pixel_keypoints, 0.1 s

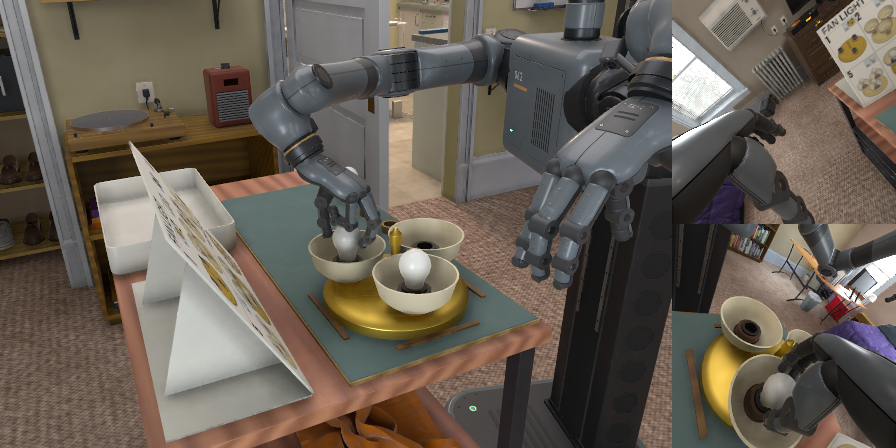R 17 14 931, 3 91 40, 89 16 -43, 53, tips 17 12 124, 27 81 125, 6 81 125, -13 40 67. L 225 18 528, 4 91 42, 88 -23 42, 96, tips 17 13 122, 29 -106 123, 6 -107 125, -18 -107 121. Camera 518, -3 -91 -41

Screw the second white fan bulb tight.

R507407499491506499529517501t500502500i500498500m500497500r500500499 L760336499
